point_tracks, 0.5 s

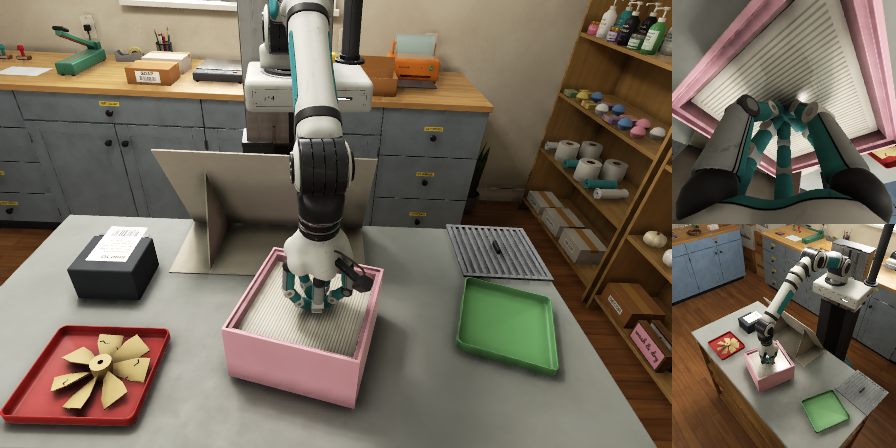R -32 124 687, -6 78 62, -97 -19 16, 12, tips 0 -15 145, 11 -3 147, 11 12 146, -7 9 145, -6 -2 149. Base. Camera 599, 5 -83 -56
0: (317.6, 243.1, 0.613)
1: (324.9, 299.9, 0.685)
2: (306.2, 295.6, 0.690)
3: (0.000, -0.015, 0.145)
4: (0.011, -0.003, 0.147)
5: (0.011, 0.012, 0.146)
6: (-0.007, 0.009, 0.145)
7: (-0.006, -0.002, 0.149)
base: (0.000, 0.000, 0.000)

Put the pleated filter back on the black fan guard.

0: (318.0, 242.7, 0.613)
1: (326.3, 299.8, 0.684)
2: (305.4, 294.9, 0.690)
3: (0.000, -0.017, 0.145)
4: (0.012, -0.003, 0.147)
5: (0.011, 0.013, 0.146)
6: (-0.008, 0.011, 0.145)
7: (-0.008, -0.004, 0.147)
